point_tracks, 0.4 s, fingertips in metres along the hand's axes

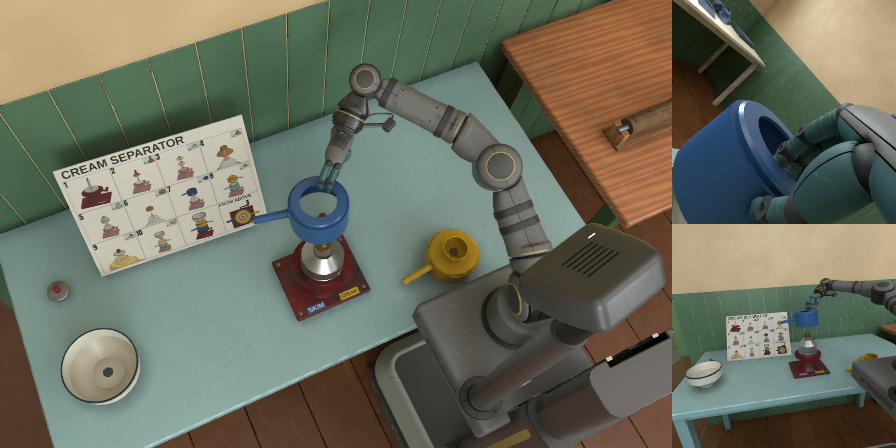R -12 -85 1406, -23 73 65, -37 55 -75, 23, tips 12 21 105, 17 56 105, 3 57 105. Base. Camera 2266, 5 -42 -91
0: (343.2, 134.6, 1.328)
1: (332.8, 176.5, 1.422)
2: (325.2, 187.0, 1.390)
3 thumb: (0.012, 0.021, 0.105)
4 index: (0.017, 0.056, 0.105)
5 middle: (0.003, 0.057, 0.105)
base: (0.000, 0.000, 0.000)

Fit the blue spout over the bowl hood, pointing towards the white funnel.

0: (335.5, 155.8, 1.331)
1: (329.1, 200.0, 1.417)
2: (327.2, 208.0, 1.396)
3 thumb: (0.013, 0.035, 0.101)
4 index: (0.018, 0.048, 0.103)
5 middle: (0.003, 0.052, 0.103)
